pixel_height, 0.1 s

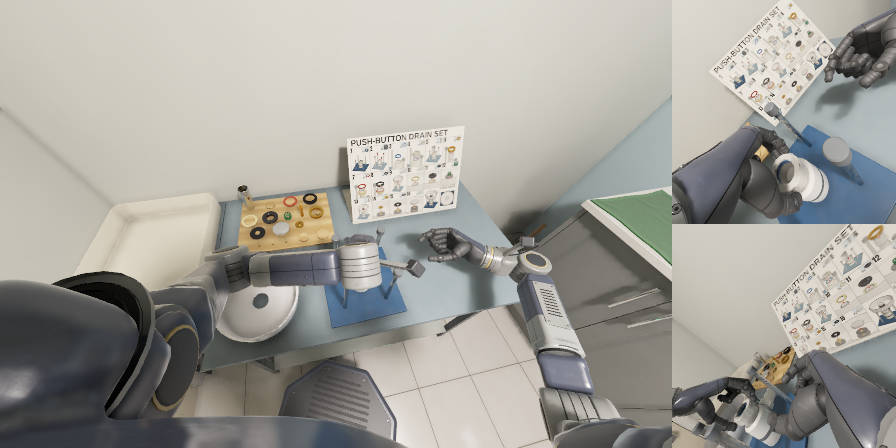R 246 515 322, -97 14 -21, -21 0 98, 28, tips 15 17 124, 15 76 125, 7 44 74, -10 40 66, -22 39 59. L 74 536 285, 2 100 0, -15 0 -99, 55, tips 15 -12 124, 24 -82 125, 6 -82 125, -10 -40 66, -21 -39 60. Base. Head 13 52. Camera 665, 0 79 62, 100 0 0

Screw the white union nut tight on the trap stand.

R427247150500500500499t500500501i500500500m500500500r500500500l500500500 L363264128499497502479t502476496i499512499m500511498r500500497l500500498 B500500500
